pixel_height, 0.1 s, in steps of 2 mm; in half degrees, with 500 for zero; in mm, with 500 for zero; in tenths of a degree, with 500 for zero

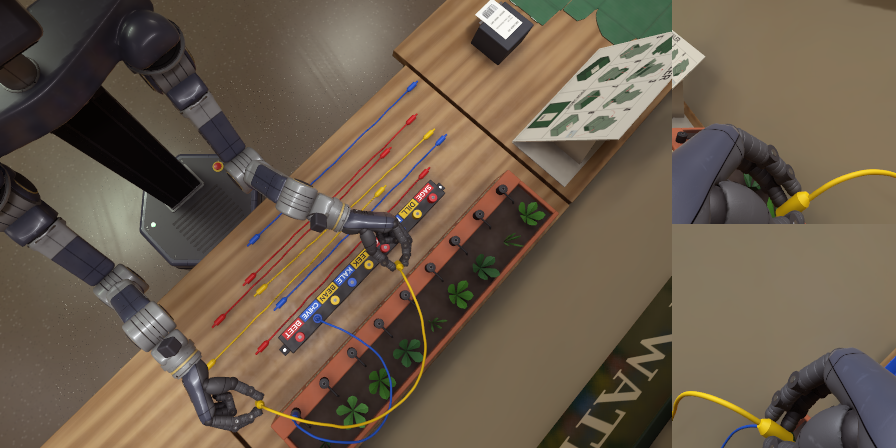R -134 792 -175, 92 35 -15, -12 -10 -99, 9, tips 15 33 124, 24 57 125, 6 58 125, -10 43 56, -22 42 51. L 137 807 89, 49 41 -77, -87 21 -44, 9, tips 15 -35 124, 24 -59 125, 6 -58 125, -10 -43 56, -22 -41 51. Base. Camera 1932, 2 98 20, 100 -2 0

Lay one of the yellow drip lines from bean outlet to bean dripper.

R276406560504505486491t502520493i497491497m500491496r500500500l501500500 L376281551482496501491t502482493i499509497m499509496r500500500l500500500 B500500500
